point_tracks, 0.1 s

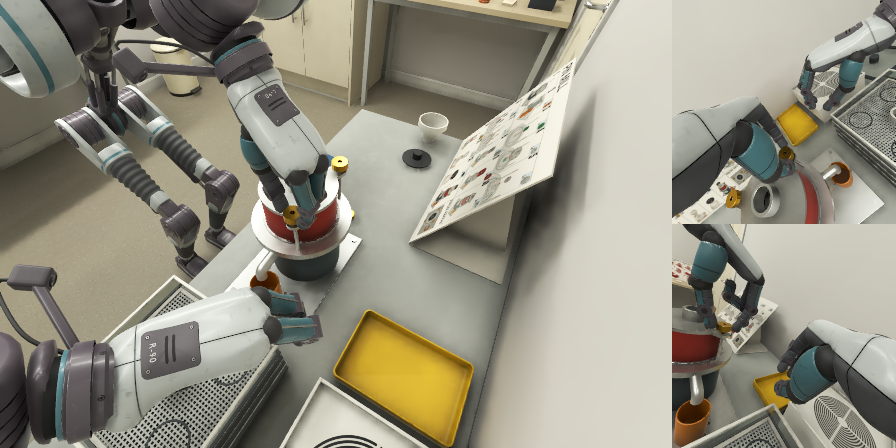R -64 123 364, 36 30 88, 89 -39 -23, 15, tips 21 40 153, 30 76 154, 6 75 154. L -59 -20 425, 0 64 77, -76 -50 41, 13, tips 22 -35 153, 23 -79 155, 9 -56 78. Base. Camera 540, 1 -63 -77
0: (206.1, 327.2, 0.258)
1: (267.7, 332.5, 0.368)
2: (292.9, 323.3, 0.360)
3: (0.021, 0.040, 0.153)
4: (0.030, 0.076, 0.154)
5: (0.006, 0.075, 0.154)
10: (280.2, 133.4, 0.332)
11: (283.8, 202.9, 0.432)
12: (300.5, 214.4, 0.418)
13: (0.022, -0.035, 0.153)
14: (0.023, -0.079, 0.155)
15: (0.009, -0.056, 0.078)
base: (0.000, 0.000, 0.000)

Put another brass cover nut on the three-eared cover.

0: (206.3, 327.0, 0.258)
1: (267.8, 332.4, 0.368)
2: (293.0, 323.2, 0.360)
3: (0.022, 0.040, 0.153)
5: (0.006, 0.076, 0.154)
10: (280.4, 133.4, 0.332)
11: (283.5, 202.4, 0.432)
12: (301.2, 214.9, 0.418)
13: (0.022, -0.033, 0.153)
14: (0.023, -0.081, 0.155)
15: (0.009, -0.056, 0.079)
